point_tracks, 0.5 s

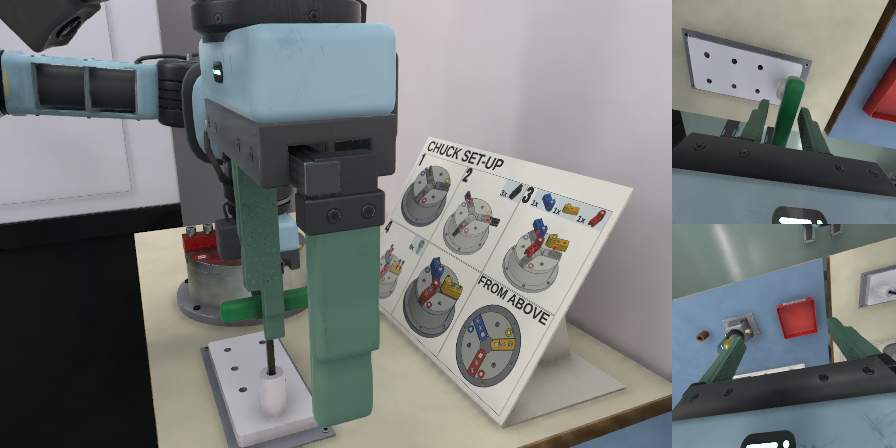R -20 41 242, 2 95 31, -36 -28 89, 110. L -74 101 577, 3 95 31, 37 28 -89, 40. Base. Camera 413, -2 -95 -31
0: (277.1, 32.5, 0.204)
1: (345.9, 393.0, 0.184)
2: (258.8, 262.6, 0.299)
10: (259.0, 209.9, 0.540)
11: (274.3, 328.1, 0.550)
12: (260.4, 304.3, 0.604)
base: (0.000, 0.000, 0.000)

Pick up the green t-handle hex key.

10: (258.9, 209.7, 0.540)
11: (272.6, 325.1, 0.556)
12: (261.7, 306.6, 0.598)
